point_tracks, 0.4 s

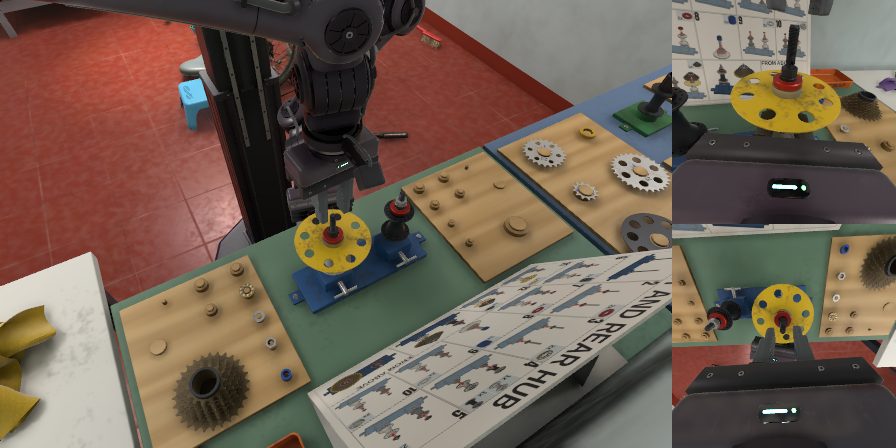R -5 -22 569, -1 61 79, -85 42 -33, 25. L -5 43 664, 24 88 -41, -97 19 -15, 24. Base. Camera 653, 0 -61 -80
0: (331.3, 143.6, 0.474)
1: (344.7, 201.3, 0.576)
2: (317.9, 214.1, 0.562)
10: (316.1, 187.9, 0.713)
11: (319.3, 251.0, 0.661)
12: (344.4, 245.7, 0.667)
base: (0.000, 0.000, 0.000)

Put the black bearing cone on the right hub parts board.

0: (331.9, 170.8, 0.513)
1: (344.5, 220.0, 0.616)
2: (319.4, 232.5, 0.602)
10: (315.8, 188.1, 0.712)
11: (325.8, 249.8, 0.662)
12: (337.5, 247.3, 0.665)
